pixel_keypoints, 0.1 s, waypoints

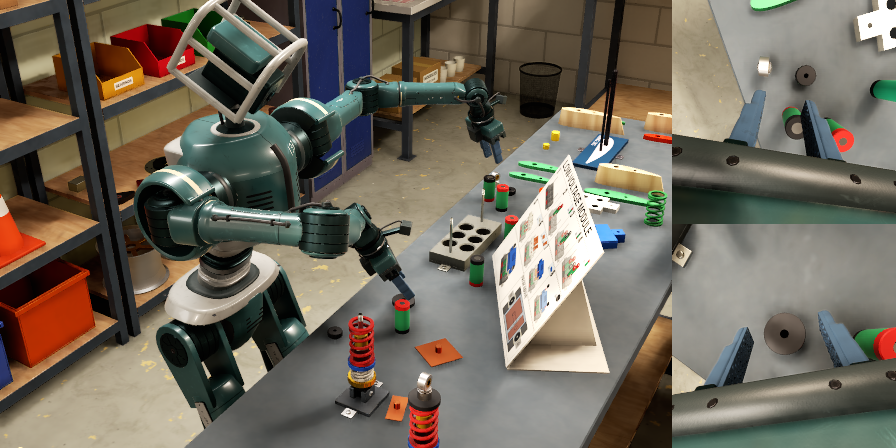R 151 135 1864, 55 68 49, 20 46 -86, 68. L 434 -189 2317, 33 74 58, 47 41 -78, 38. Base. Camera 1067, -3 -88 -48

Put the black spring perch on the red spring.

R538535500 L651350516666406518652396517 B500500500
